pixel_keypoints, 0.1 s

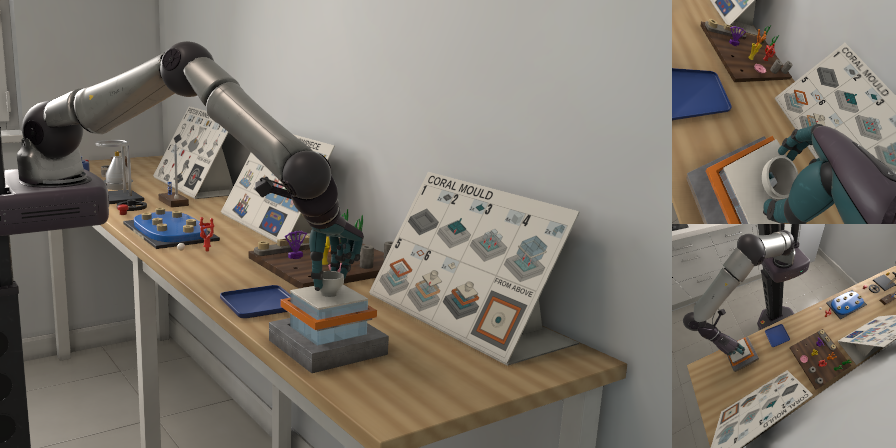R -13 95 1360, -4 96 26, 48 -21 85, 59, tips 14 9 125, 24 83 125, 6 83 126, -10 41 59, -22 41 54. Base. Camera 573, 3 -97 -25

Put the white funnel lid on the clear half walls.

R494479499t501500500i499500500m500500500r500499504l500500503 B500500500
